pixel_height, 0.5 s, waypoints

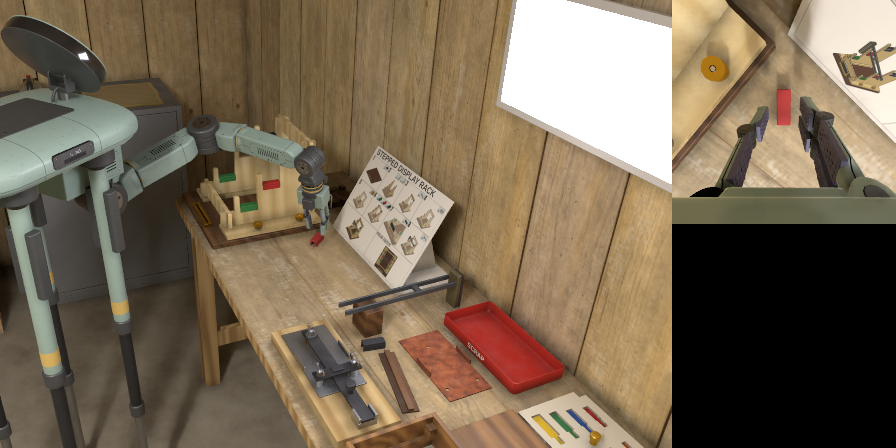R -22 985 1781, 10 97 24, 92 0 -39, 39. Base. Camera 1051, 2 48 88, 100 -4 0

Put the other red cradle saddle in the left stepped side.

R316234027500500500493 B500500500
